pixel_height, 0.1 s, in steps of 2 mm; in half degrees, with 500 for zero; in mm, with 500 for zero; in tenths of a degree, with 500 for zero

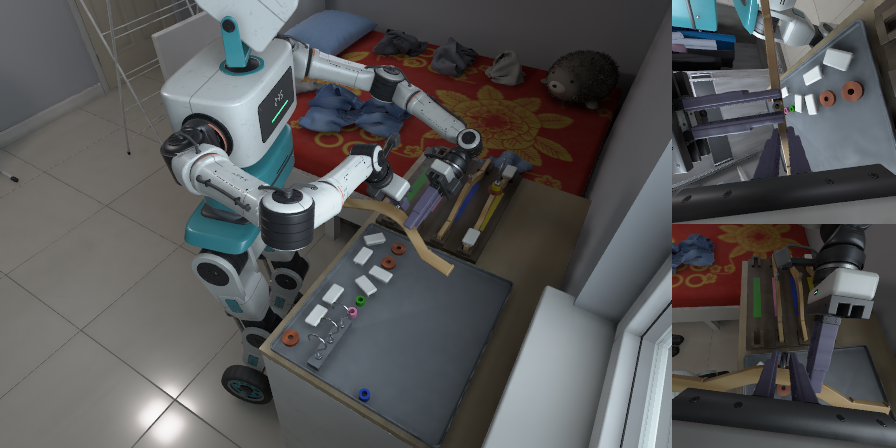R 154 802 886, 39 84 38, 70 0 -71, 19. L 176 825 826, -60 54 -59, 39 84 38, 13. Base. Camera 1772, -1 70 71, 100 2 0

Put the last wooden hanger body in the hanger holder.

R399202485500500500507 L410224474500500500487 B500500500
